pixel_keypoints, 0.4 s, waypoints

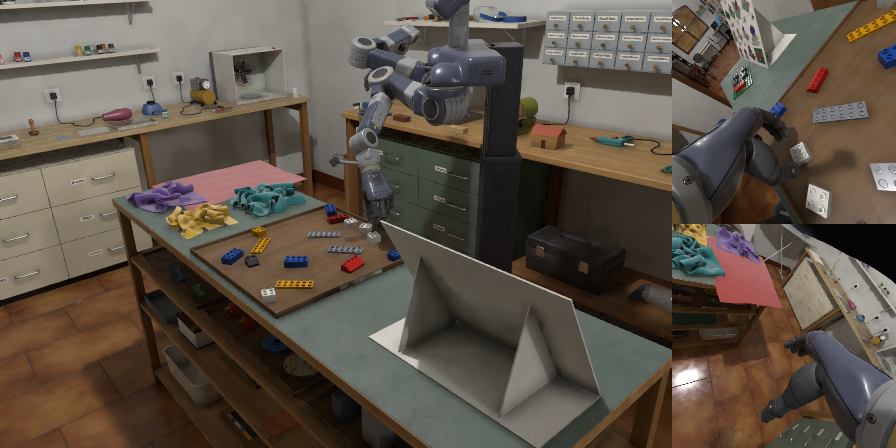R 189 -566 2314, 5 92 39, -99 -1 14, 96, tips 15 -12 123, 21 106 124, 4 106 125, -13 107 122, -28 104 102. L 111 -9 1633, 4 92 39, -31 -36 88, 43, tips 15 -18 124, 24 -75 125, 6 -75 125, -10 -40 66, -21 -39 59. Base. Camera 707, -5 -92 -39

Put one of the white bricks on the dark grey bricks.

R544252500558295500530297500t500500500 L536456510534508507541518512t500495500i500503500m500504500l500500500 B500500500
